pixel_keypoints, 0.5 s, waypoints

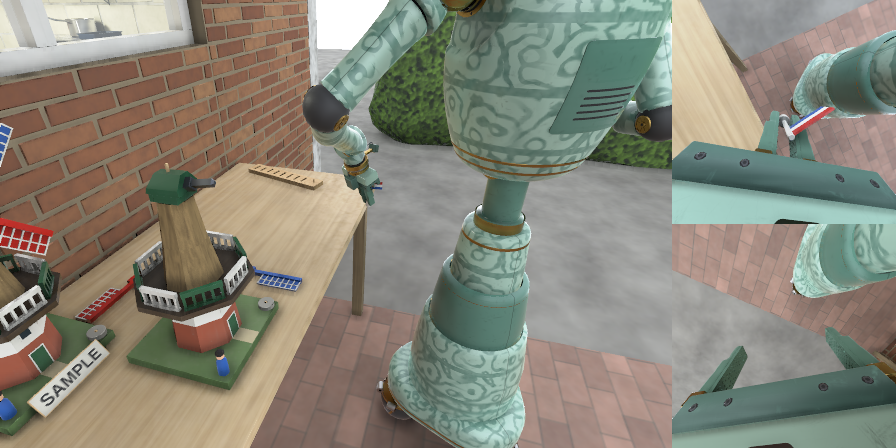R 689 -198 1186, 1 86 50, -94 18 -30, 110. L 99 -75 1161, 30 69 66, 58 42 -70, 15. Base. Camera 1402, -1 -86 -51

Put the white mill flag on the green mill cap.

R729347501733400500702408501 L521416501533464505528460496 B458459555
